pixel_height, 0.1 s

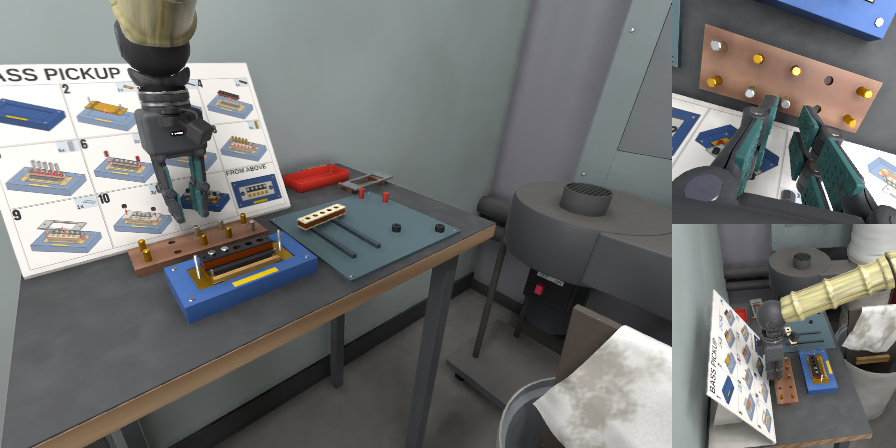R -237 216 506, 0 100 0, -80 0 -61, 24. Camera 274, 0 44 90, 100 -1 0

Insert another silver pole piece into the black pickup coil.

R189210046500500500492
